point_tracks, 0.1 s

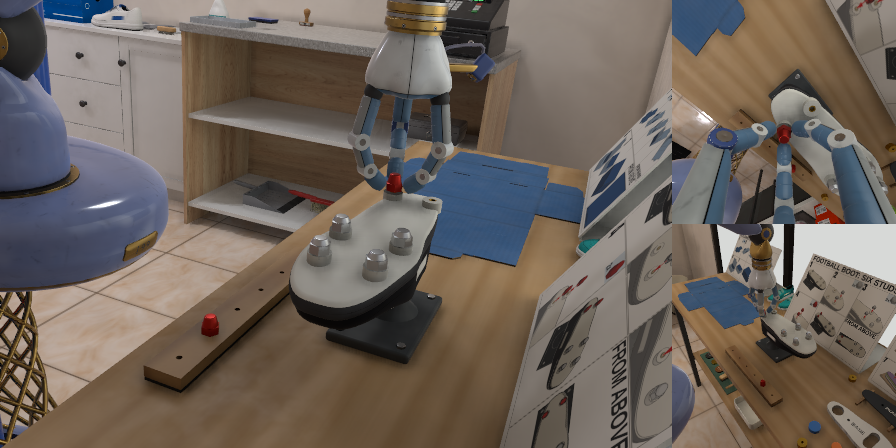R 64 -53 664, -9 92 38, -8 38 -92, 23, tips 0 -19 146, 17 10 147, -17 10 147. Base. Camera 356, 8 -92 -38
0: (409.4, 60.0, 0.619)
1: (394.5, 168.2, 0.684)
2: (394.6, 180.1, 0.645)
3: (0.000, -0.019, 0.146)
4: (0.017, 0.010, 0.147)
5: (-0.017, 0.010, 0.147)
base: (0.000, 0.000, 0.000)

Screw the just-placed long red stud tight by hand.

0: (410.2, 61.4, 0.619)
1: (385.3, 168.8, 0.683)
2: (404.0, 181.6, 0.647)
4: (0.016, 0.009, 0.147)
